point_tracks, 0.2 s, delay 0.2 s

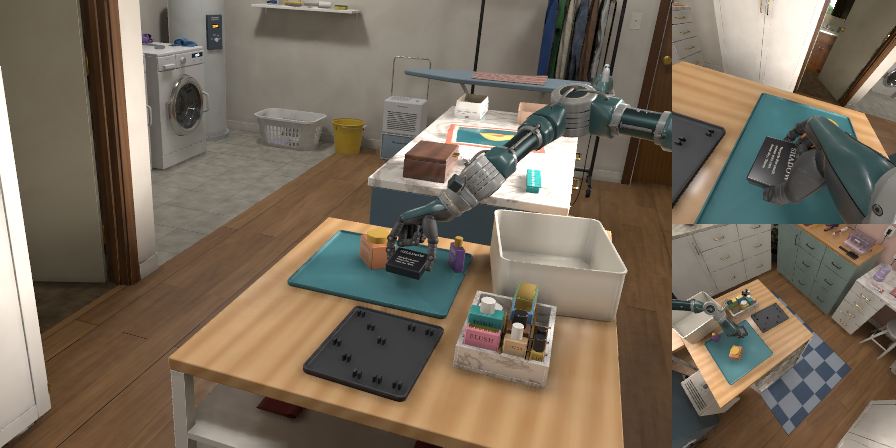R 149 73 1318, -24 97 5, -86 -23 45, 48, tips 15 1 125, 16 85 126, 6 44 65, -10 41 57, -21 41 52. Base. Camera 618, 4 -93 -37
0: (420.9, 201.8, 1.313)
1: (422.2, 262.3, 1.303)
2: (392.1, 253.9, 1.334)
3: (0.015, 0.001, 0.125)
4: (0.016, 0.085, 0.126)
5: (0.006, 0.044, 0.065)
6: (-0.010, 0.041, 0.057)
7: (-0.021, 0.041, 0.052)
base: (0.000, 0.000, 0.000)

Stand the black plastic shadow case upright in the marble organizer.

0: (406.9, 203.8, 1.271)
1: (414.8, 259.6, 1.312)
2: (390.1, 254.5, 1.329)
3: (0.016, 0.029, 0.124)
4: (0.018, 0.055, 0.120)
5: (0.006, 0.044, 0.063)
7: (-0.021, 0.041, 0.051)
